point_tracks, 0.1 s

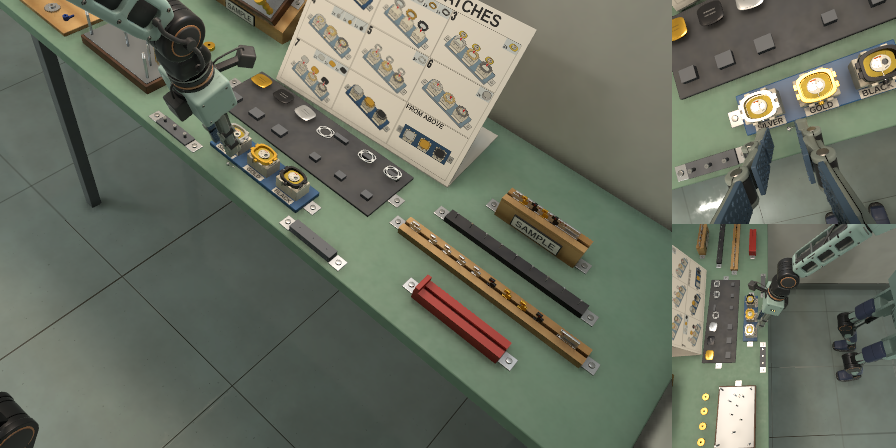R -189 -144 1014, 7 37 93, 68 66 -31, 28. Base. Camera 1616, 11 -62 -78
0: (203.4, 97.4, 0.903)
1: (213.9, 128.7, 1.022)
2: (231.8, 146.3, 1.007)
base: (0.000, 0.000, 0.000)

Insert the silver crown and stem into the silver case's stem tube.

0: (216.2, 93.9, 0.922)
1: (215.1, 135.5, 1.032)
2: (233.6, 151.7, 1.017)
